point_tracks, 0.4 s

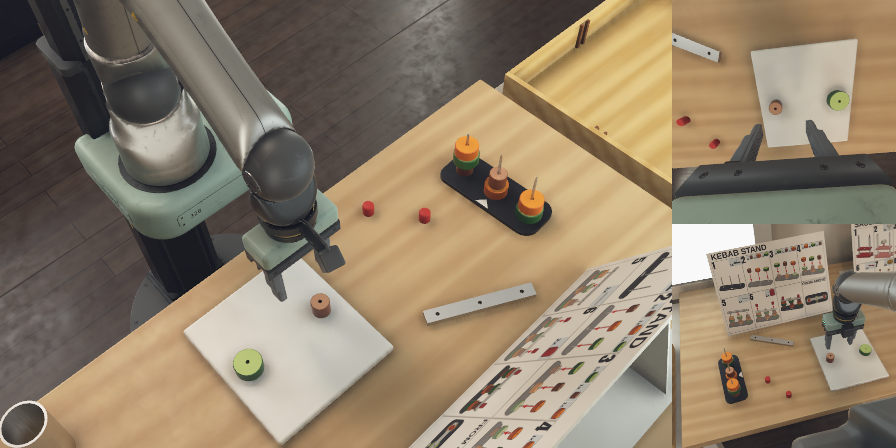R -46 66 996, 7 57 82, -76 56 -33, 61. Camera 1781, -7 -58 -81
0: (288.7, 220.2, 0.898)
1: (323.8, 255.6, 1.010)
2: (275.1, 292.2, 0.983)

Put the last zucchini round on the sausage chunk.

0: (231.6, 282.9, 0.883)
1: (274.8, 311.0, 0.995)
2: (221.1, 351.8, 0.967)
